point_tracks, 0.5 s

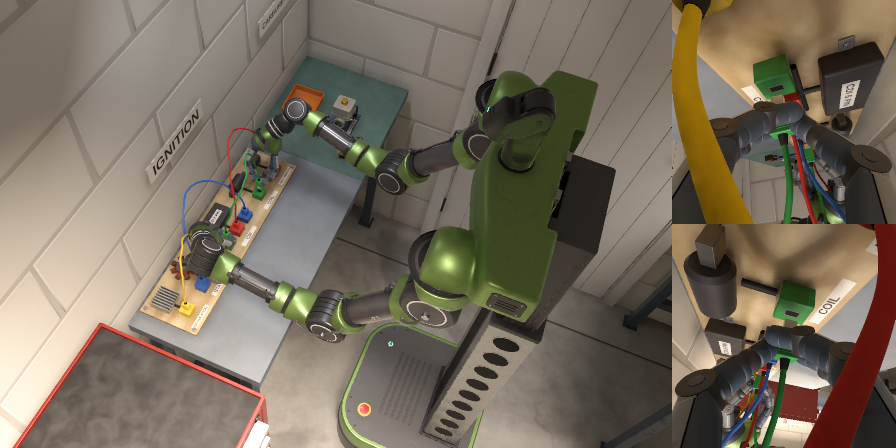R -232 -140 1928, -24 90 36, 96 19 19, 1, tips 0 -12 144, 12 -5 142, -12 16 147. L -320 32 1809, 23 -1 97, -71 -69 16, 0, tips 0 12 145, 12 5 141, -12 -16 147. Base. Camera 1631, 6 -55 -84
0: (266.4, 139.2, 1.885)
1: (254.8, 176.1, 1.926)
2: (261.6, 177.5, 1.930)
3: (0.000, -0.012, 0.144)
4: (0.012, -0.005, 0.142)
5: (-0.012, 0.016, 0.147)
10: (203.8, 235.6, 1.692)
11: (219.6, 232.0, 1.811)
12: (224.5, 236.9, 1.807)
13: (0.000, 0.012, 0.145)
14: (0.012, 0.005, 0.141)
15: (-0.012, -0.016, 0.147)
base: (0.000, 0.000, 0.000)

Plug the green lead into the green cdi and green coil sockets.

0: (266.1, 139.2, 1.885)
1: (254.7, 176.1, 1.927)
2: (261.2, 177.4, 1.931)
3: (0.000, -0.002, 0.140)
4: (0.012, -0.006, 0.141)
5: (-0.012, -0.006, 0.137)
10: (203.7, 235.7, 1.693)
11: (219.6, 232.1, 1.811)
12: (224.3, 236.9, 1.808)
13: (0.000, 0.000, 0.139)
14: (0.012, 0.006, 0.141)
15: (-0.012, 0.006, 0.136)
